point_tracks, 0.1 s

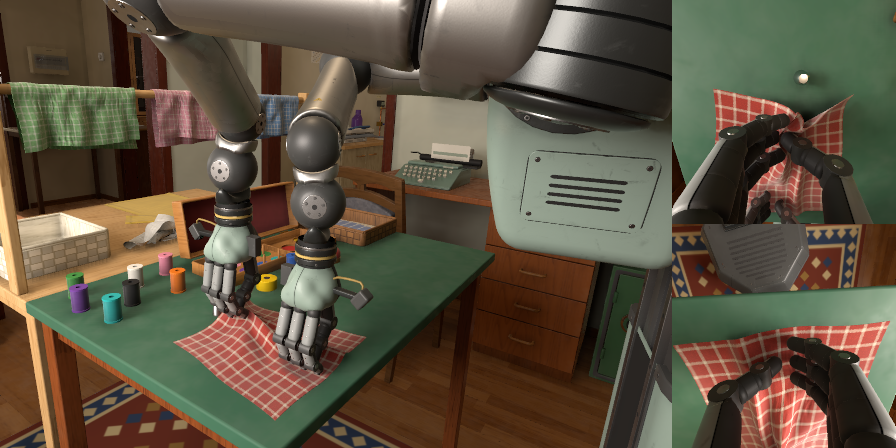R -38 197 670, -6 97 23, -54 16 -83, 8, tips 0 -11 143, 23 13 146, 0 14 146, -23 13 146. L -169 137 756, -4 96 28, 57 -21 80, 0, tips 0 6 143, 23 -3 145, 0 -11 147, -23 -4 145. Base. Camera 389, 4 -96 -27
0: (313.5, 278.6, 0.642)
1: (315.0, 350.3, 0.682)
2: (304.2, 357.8, 0.659)
3: (0.000, -0.011, 0.143)
4: (0.023, 0.013, 0.146)
5: (0.000, 0.014, 0.146)
6: (-0.023, 0.013, 0.146)
10: (233.4, 236.6, 0.723)
11: (239.4, 301.9, 0.764)
12: (230.6, 306.1, 0.748)
13: (0.000, 0.006, 0.143)
14: (0.023, -0.003, 0.145)
15: (0.000, -0.011, 0.147)
16: (-0.023, -0.004, 0.145)
base: (0.000, 0.000, 0.000)

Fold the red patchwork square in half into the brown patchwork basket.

0: (313.5, 280.8, 0.644)
1: (316.3, 351.4, 0.685)
2: (303.3, 360.5, 0.658)
3: (0.000, -0.015, 0.145)
4: (0.023, 0.014, 0.146)
5: (0.000, 0.015, 0.146)
6: (-0.023, 0.014, 0.146)
10: (232.6, 234.5, 0.722)
11: (238.8, 299.9, 0.763)
12: (230.0, 304.1, 0.747)
13: (0.000, -0.003, 0.139)
14: (0.023, -0.003, 0.144)
15: (0.000, -0.001, 0.144)
16: (-0.023, -0.002, 0.143)
